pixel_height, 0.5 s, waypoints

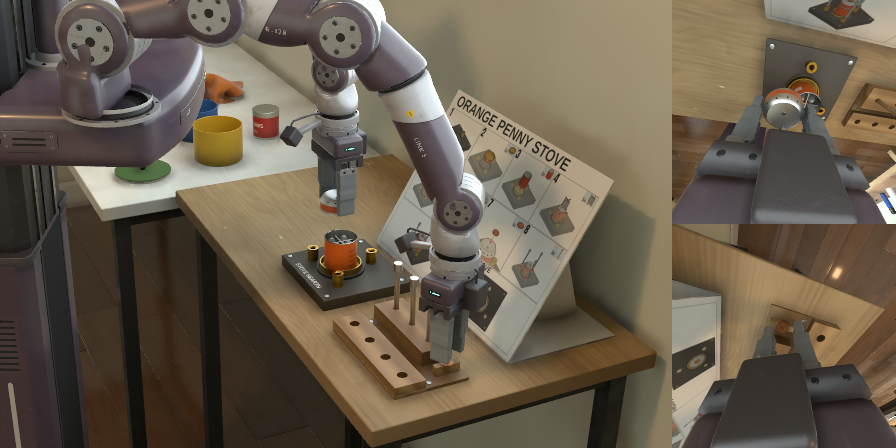R 168 826 1307, -1 100 0, -58 -1 -82, 28. L 12 751 1632, 1 100 1, 42 0 -91, 57. Base. Camera 877, 1 44 90, 100 -1 0

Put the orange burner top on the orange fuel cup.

R447346051500500500500 L340217115498499500490 B500500500
